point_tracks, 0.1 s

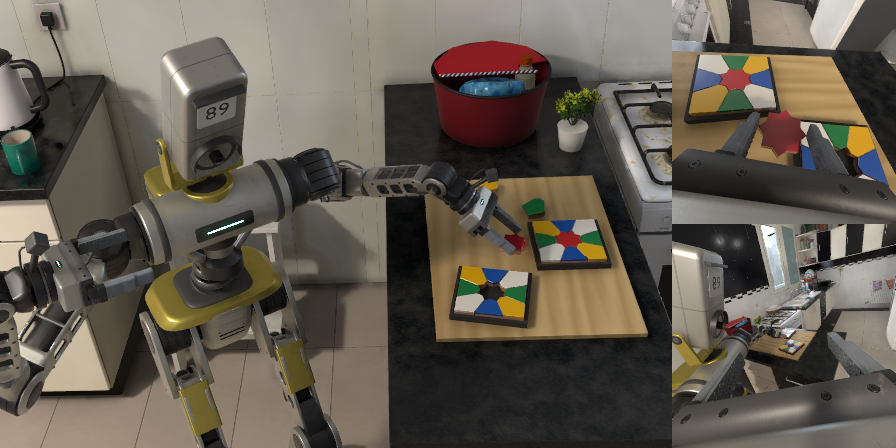R -309 48 1316, 86 -28 42, 51 47 -72, 110. L 388 30 1918, 78 61 12, -36 59 -72, 63. Base. Camera 2131, -7 -79 -61
0: (51.3, 279.5, 1.265)
1: (116.4, 234.2, 1.362)
2: (145.7, 277.2, 1.269)
10: (469.6, 203.2, 1.904)
11: (507.1, 248.2, 1.888)
12: (515.0, 225.6, 1.948)
base: (0.000, 0.000, 0.000)

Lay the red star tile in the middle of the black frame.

10: (461.2, 215.6, 1.879)
11: (496.1, 262.6, 1.861)
12: (507.4, 243.0, 1.910)
